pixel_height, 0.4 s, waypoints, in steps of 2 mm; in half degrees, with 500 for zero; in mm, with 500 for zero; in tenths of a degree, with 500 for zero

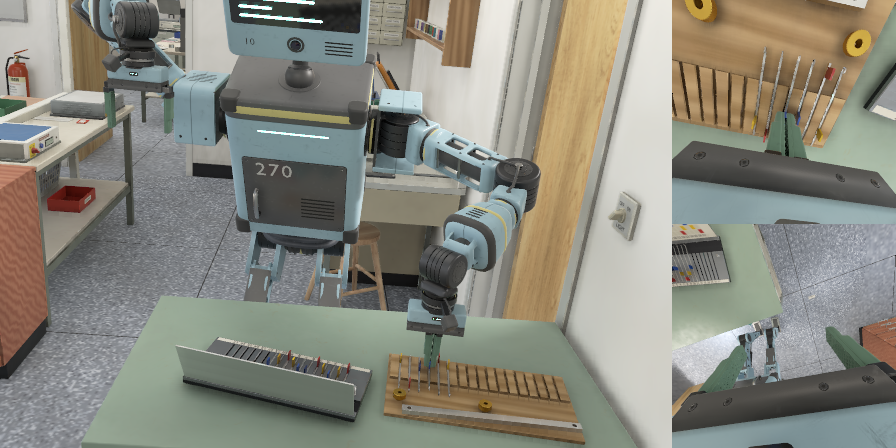R -387 307 1321, 0 100 0, -99 0 10, 110. L 246 694 1111, 1 100 1, -99 1 13, 2. Base. Camera 1477, 3 35 94, 100 -8 0

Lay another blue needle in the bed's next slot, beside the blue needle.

R139123585 L420337416500501500499
